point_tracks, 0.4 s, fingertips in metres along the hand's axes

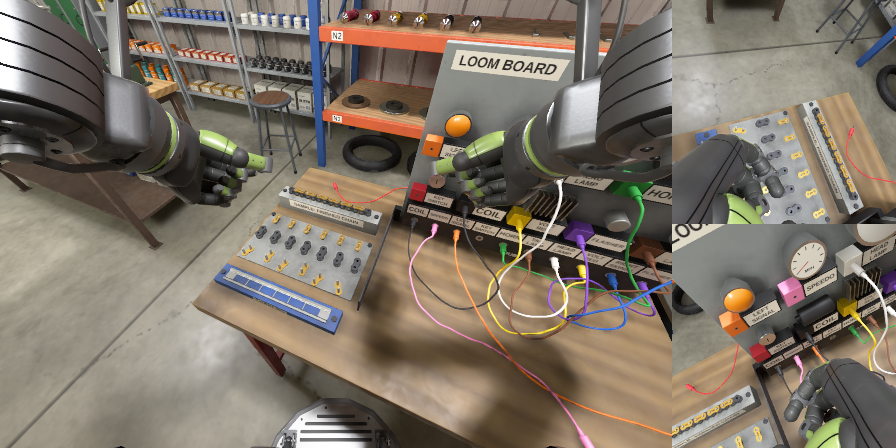R 147 -69 348, -62 12 78, 78 -3 63, 11, tips 17 28 106, 18 65 108, 6 44 74, -10 40 66, -21 39 59. L -102 -71 347, 73 12 67, 68 0 -74, 11, tips 18 -28 107, 18 -65 108, 7 -44 74, -10 -40 66, -22 -39 59. Base. Head 0 47. Camera 546, 0 -68 -73
0: (548.1, 142.8, 0.255)
1: (432.8, 173.2, 0.338)
2: (444.0, 175.2, 0.358)
3 thumb: (0.017, 0.028, 0.106)
4 index: (0.018, 0.065, 0.108)
5 middle: (0.006, 0.044, 0.074)
6 ring: (-0.010, 0.040, 0.066)
7 little: (-0.021, 0.039, 0.059)
10: (159.7, 144.6, 0.266)
11: (267.8, 171.0, 0.335)
12: (257.8, 174.3, 0.358)
13 thumb: (0.018, -0.028, 0.107)
14 index: (0.018, -0.065, 0.108)
15 middle: (0.007, -0.044, 0.074)
16 ring: (-0.010, -0.040, 0.066)
17 little: (-0.022, -0.039, 0.059)
base: (0.000, 0.000, 0.000)
head: (0.000, 0.821)

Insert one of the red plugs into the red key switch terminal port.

0: (544.1, 142.3, 0.254)
1: (429.5, 173.1, 0.337)
2: (441.1, 175.1, 0.357)
4 index: (0.018, 0.066, 0.107)
10: (155.2, 145.3, 0.266)
11: (264.4, 171.3, 0.335)
12: (254.5, 174.7, 0.358)
13 thumb: (0.018, -0.028, 0.106)
16 ring: (-0.010, -0.040, 0.065)
17 little: (-0.021, -0.039, 0.059)
base: (0.022, 0.095, 0.209)
head: (0.002, 0.821)
